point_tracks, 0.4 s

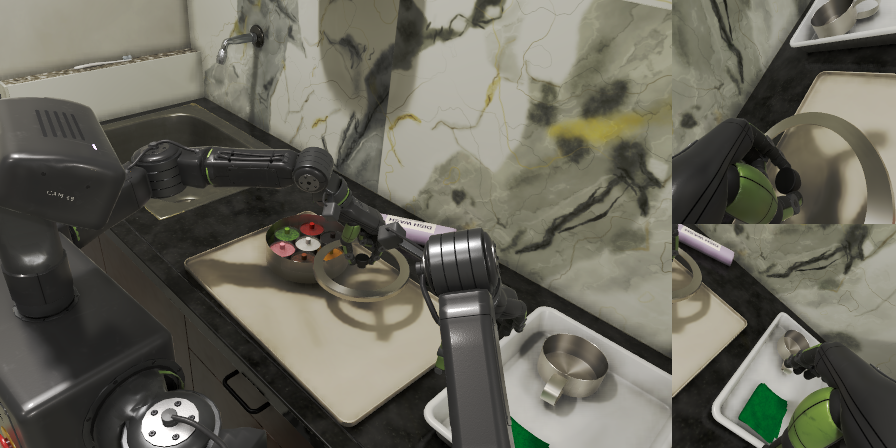R 174 157 741, -6 83 55, 68 -37 63, 96, tips 15 -12 123, 21 106 124, 4 106 125, -13 107 122, -28 104 102. L 53 70 1105, -6 83 55, -99 4 -16, 12, tips 15 -27 124, 16 -64 125, 7 -45 63, -10 -43 56, -22 -42 51. Base. Camera 768, 6 -83 -55
0: (484.0, 270.0, 0.675)
1: (441.1, 363.4, 0.704)
2: (487.1, 319.5, 0.778)
3: (0.015, -0.012, 0.123)
4: (0.021, 0.106, 0.124)
5: (0.004, 0.106, 0.125)
6: (-0.013, 0.107, 0.122)
7: (-0.028, 0.104, 0.102)
10: (367.2, 206.9, 1.039)
11: (353.7, 258.4, 1.102)
12: (369.6, 257.6, 1.107)
13: (0.015, -0.027, 0.124)
14: (0.016, -0.064, 0.125)
15: (0.007, -0.045, 0.063)
16: (-0.010, -0.043, 0.056)
17: (-0.022, -0.042, 0.051)
base: (0.000, 0.000, 0.000)

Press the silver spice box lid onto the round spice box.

0: (484.6, 270.3, 0.674)
1: (441.5, 363.7, 0.704)
2: (487.5, 319.8, 0.777)
10: (334.3, 187.1, 1.094)
11: (326.3, 237.4, 1.158)
12: (335.5, 236.3, 1.163)
13: (0.017, -0.047, 0.118)
14: (0.018, -0.047, 0.119)
16: (-0.011, -0.043, 0.055)
